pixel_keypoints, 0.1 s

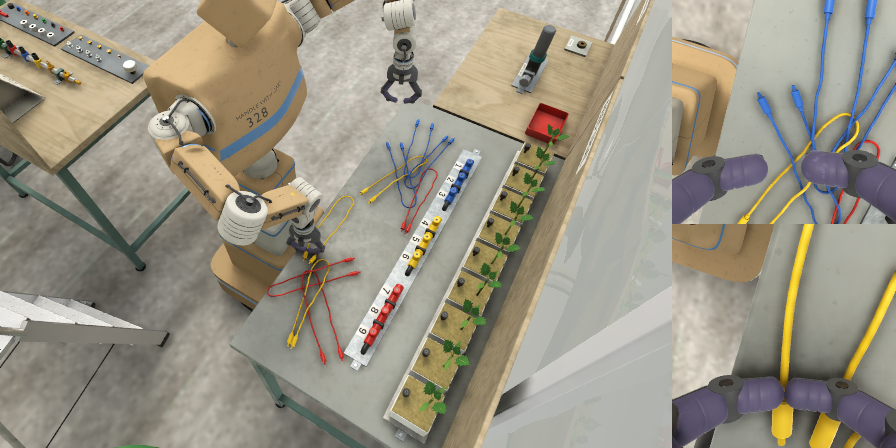R -89 85 1395, 1 53 85, 97 21 -14, 0, tips 0 -8 129, 0 8 130. L 207 -391 1460, 6 54 84, 98 13 -15, 18, tips 0 18 130, 0 -17 130. Base. Camera 2083, 0 -52 -85

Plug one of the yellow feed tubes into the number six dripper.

R468510500t500522482i500466467 L565272500570319499555317500t500500500i500500500 B500500500
